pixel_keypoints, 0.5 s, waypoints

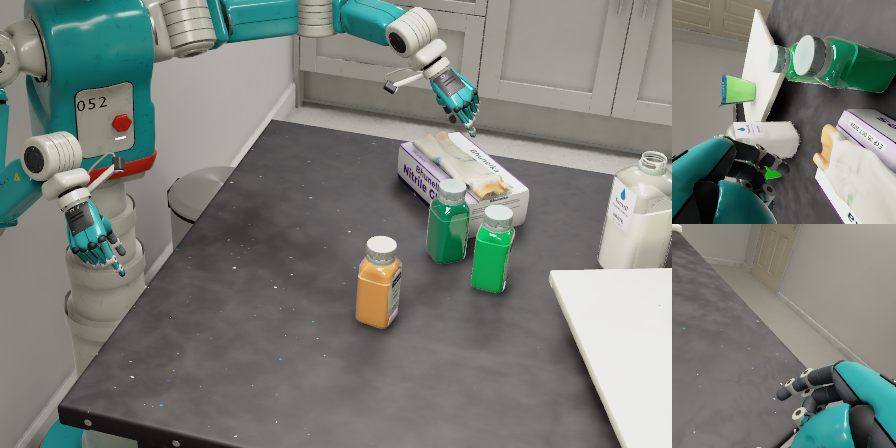R -285 48 1355, 47 70 55, 16 54 -83, 24, tips 10 7 82, 10 54 83, 4 29 49, -6 27 43, -14 26 39. L 195 -152 1586, 34 65 68, -50 -48 72, 26, tips 10 -6 82, 10 -56 83, 4 -29 49, -6 -27 44, -14 -26 39. Camera 888, 3 -84 -54

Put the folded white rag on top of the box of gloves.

R230457500285538501285569499t500500500m500500500r500500500l500500500 L541205510553285510570299514t500500500i500500500m500500500r500500499l500500500
